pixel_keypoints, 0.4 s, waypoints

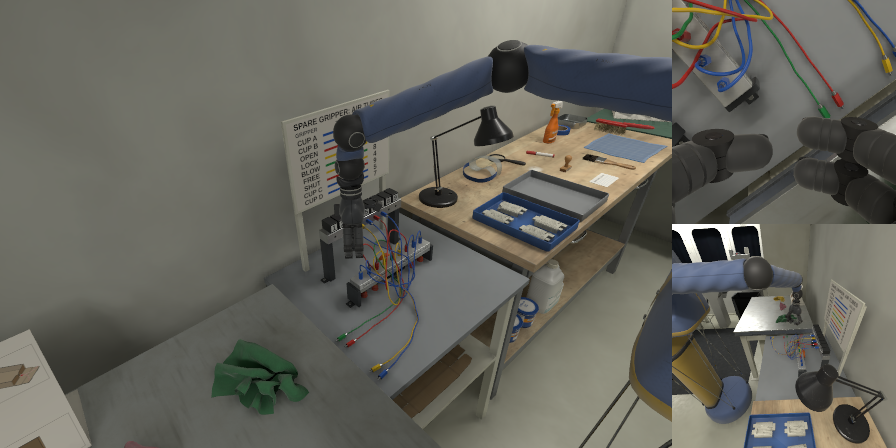R 54 83 1154, 7 90 42, -3 43 -90, 15, tips 0 -19 158, 15 18 160, -15 18 160. Base. Camera 941, -7 -84 -54

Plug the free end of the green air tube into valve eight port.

R502538474505587477510599470t500499500i500500500m500500500 B500500500
